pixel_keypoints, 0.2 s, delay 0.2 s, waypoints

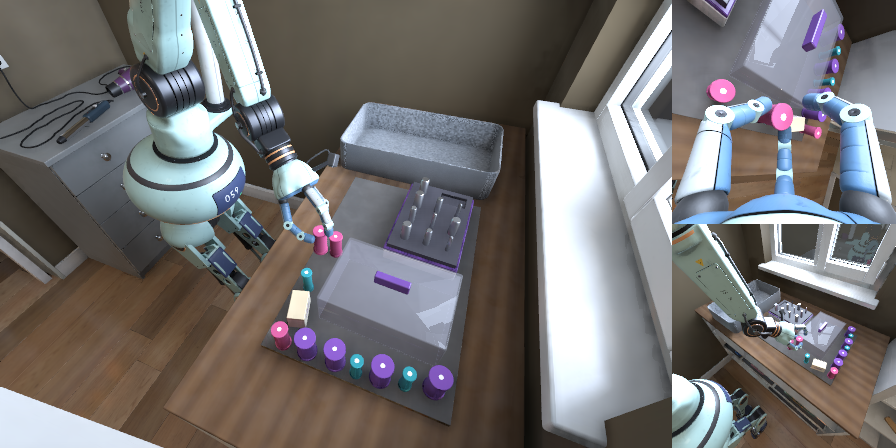R -32 14 651, 46 88 15, -45 37 -81, 38, tips 0 -24 147, 28 16 146, -21 13 147. Base. Camera 638, -1 -67 -74

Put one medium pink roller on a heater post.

R493395493526466491519477506t500504499i501501500m504495498 B500500500
